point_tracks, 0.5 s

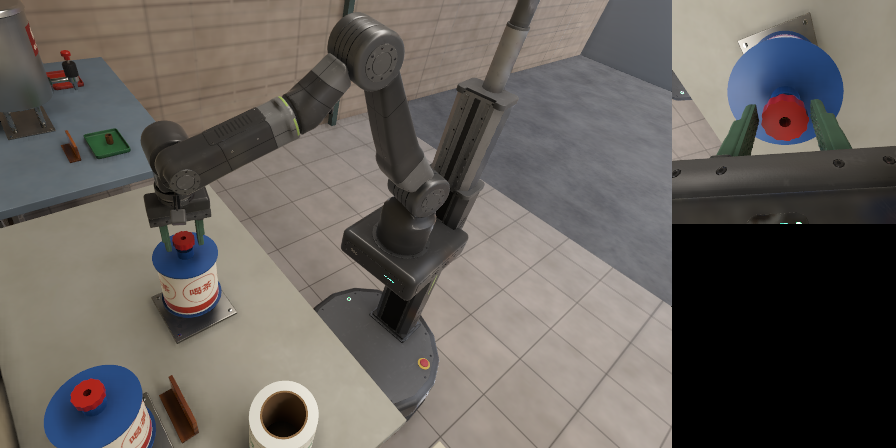R -312 35 833, -13 73 67, -90 19 -39, 52. Base. Camera 855, 14 -73 -67
0: (175.7, 195.1, 0.752)
1: (201.3, 236.6, 0.847)
2: (164.8, 243.9, 0.819)
base: (0.000, 0.000, 0.000)

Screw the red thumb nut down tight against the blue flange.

0: (175.6, 194.9, 0.752)
1: (188.6, 228.3, 0.859)
2: (177.2, 252.8, 0.806)
